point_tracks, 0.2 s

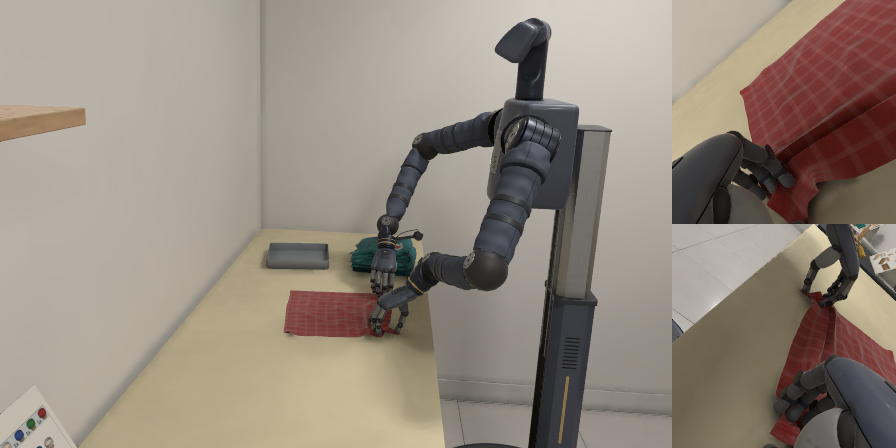R 166 216 2067, -3 98 22, -12 21 -97, 29, tips 15 26 124, 20 70 126, 4 70 125, -14 73 122, -29 73 110. L 146 287 1782, -7 97 25, 100 7 -1, 32, tips 15 -25 124, 22 -72 126, 4 -74 126, -14 -75 122, -28 -77 110. Base. Camera 726, 3 -97 -24
0: (389.1, 254.6, 2.041)
1: (387.5, 288.6, 2.091)
2: (386.9, 293.4, 2.043)
3: (0.015, 0.026, 0.124)
4: (0.020, 0.070, 0.126)
5: (0.004, 0.070, 0.125)
6: (-0.014, 0.073, 0.122)
7: (-0.029, 0.073, 0.110)
10: (392.0, 286.5, 1.753)
11: (397.6, 328.4, 1.782)
12: (378.5, 327.0, 1.783)
13: (0.015, -0.025, 0.124)
14: (0.022, -0.072, 0.126)
15: (0.004, -0.074, 0.126)
16: (-0.014, -0.075, 0.122)
17: (-0.028, -0.077, 0.110)
base: (0.000, 0.000, 0.000)

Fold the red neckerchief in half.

0: (389.0, 254.9, 2.046)
1: (387.6, 287.7, 2.106)
2: (386.7, 294.7, 2.038)
3: (0.015, 0.013, 0.124)
4: (0.020, 0.078, 0.125)
5: (0.004, 0.079, 0.125)
6: (-0.012, 0.076, 0.121)
7: (-0.028, 0.078, 0.109)
10: (393.3, 287.7, 1.753)
11: (403.9, 329.9, 1.782)
12: (375.3, 328.0, 1.782)
13: (0.015, -0.009, 0.124)
14: (0.019, -0.087, 0.123)
15: (0.005, -0.082, 0.124)
16: (-0.013, -0.079, 0.122)
17: (-0.027, -0.081, 0.109)
